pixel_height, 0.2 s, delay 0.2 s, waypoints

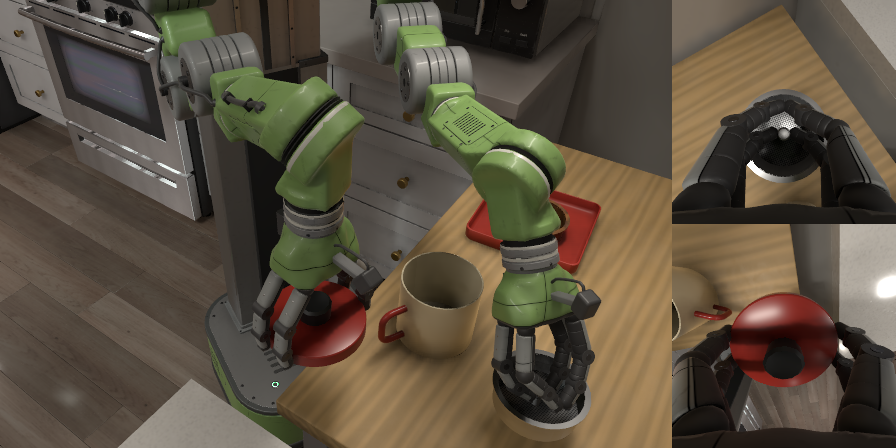R -22 518 453, -1 100 0, -72 0 -70, 106, tips 18 -61 147, 18 61 147, -18 62 147, -18 -62 147. L 243 566 388, 19 84 -50, -94 0 -35, 0, tips 18 7 146, 18 -6 147, -18 -14 146, -18 14 146. Base. Camera 662, 0 64 77, 100 0 0

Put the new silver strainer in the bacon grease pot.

R315318144500500500486t497536499i507440492m506444494r506559493 L522322156500499500500t500497499i500507497m500505498r500495498 B500501500
